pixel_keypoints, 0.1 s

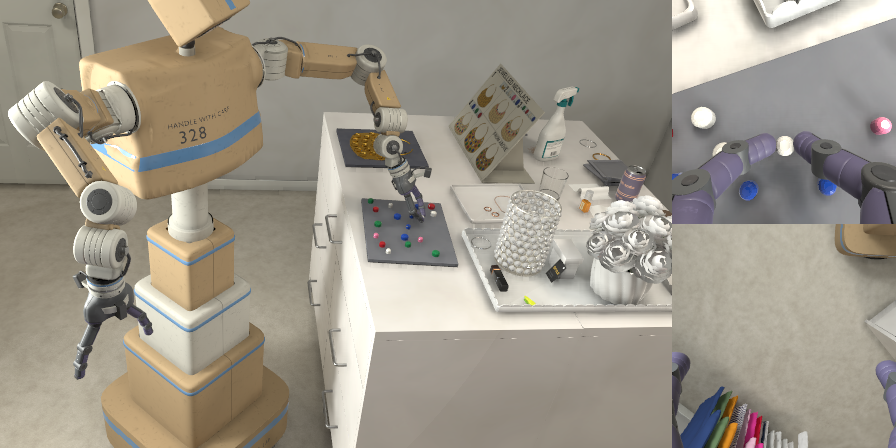R -404 230 1190, -9 82 56, 62 -40 68, 126, tips 0 -74 146, 0 74 147. L 250 -26 1900, 44 82 37, -28 52 -81, 11, tips 0 15 146, 0 -13 146. Base. Camera 1071, 9 -82 -56

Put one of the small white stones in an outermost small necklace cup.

R274611500245718500312655500 L564422511581473516582467512t500499499i500501499
